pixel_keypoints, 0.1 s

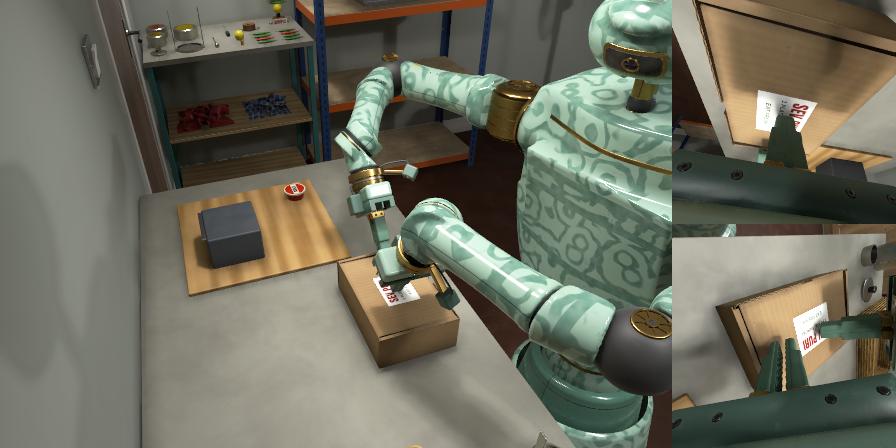R 91 49 999, 23 97 -6, 21 -11 -97, 6. L 107 105 928, -14 46 87, -95 19 -25, 0. Base. Camera 1575, -4 -81 -58

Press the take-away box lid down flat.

R528450506541541509546540504 L575536517552585512563582512 B500500500
